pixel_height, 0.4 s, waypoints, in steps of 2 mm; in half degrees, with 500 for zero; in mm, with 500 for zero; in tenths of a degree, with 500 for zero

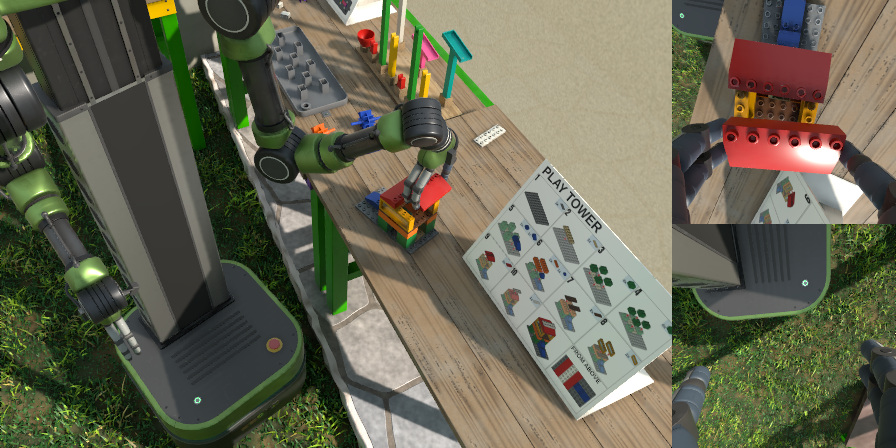R -507 1283 699, 0 100 0, 64 0 -76, 126, tips 0 -75 146, 12 74 147, -12 74 147. L 202 1019 902, -4 100 -4, 72 6 70, 90, tips 0 53 145, 12 -54 147, -12 -54 147. Base. Camera 1942, 0 79 62, 100 0 0

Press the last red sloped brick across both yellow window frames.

R115329330500500500500i500500500m500500500 L417190458504507496485t500477499i500519500m500519500 B500500500
